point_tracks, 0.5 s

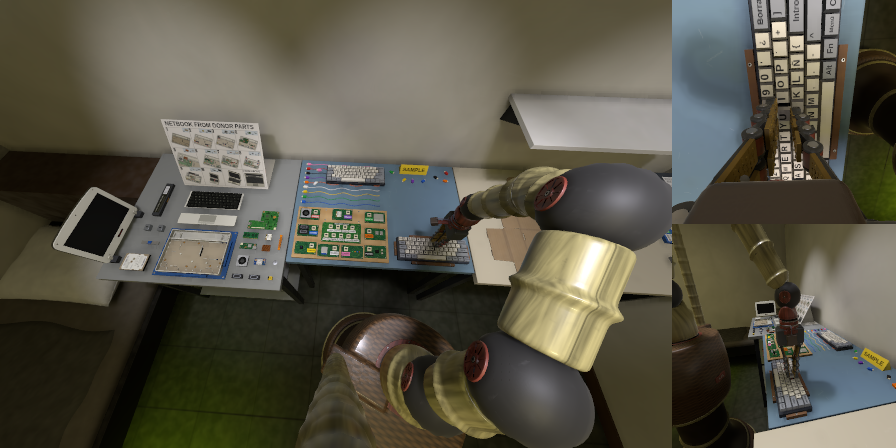R 419 73 918, 0 45 89, -7 89 -45, 14. Base. Camera 916, 0 -45 -89
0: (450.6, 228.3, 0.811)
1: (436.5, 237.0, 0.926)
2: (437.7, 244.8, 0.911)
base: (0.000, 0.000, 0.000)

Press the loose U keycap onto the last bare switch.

0: (450.0, 228.7, 0.814)
1: (436.2, 237.8, 0.928)
2: (437.2, 244.5, 0.915)
